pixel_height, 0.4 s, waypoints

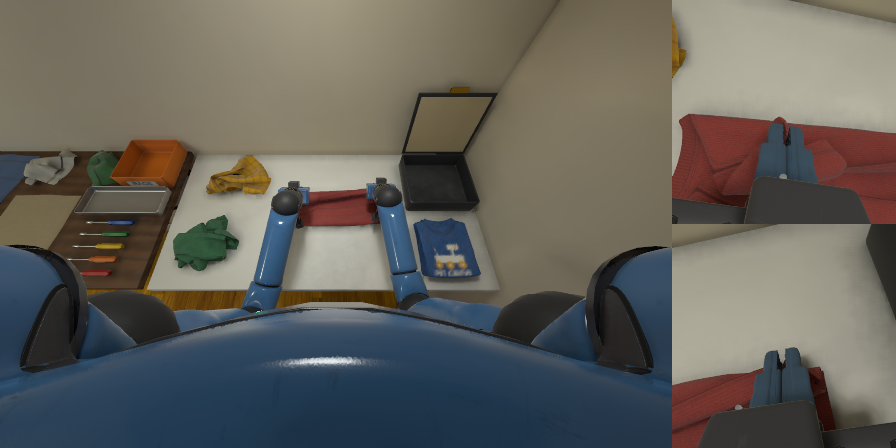R 155 712 525, 0 71 71, 100 0 -1, 5. L -135 677 482, 0 71 71, 100 0 0, 4. Base. Head 0 63. Camera 762, 0 89 46, 100 0 0

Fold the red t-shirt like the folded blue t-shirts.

R375182052500500500502 L299179098500500500502 B500500500
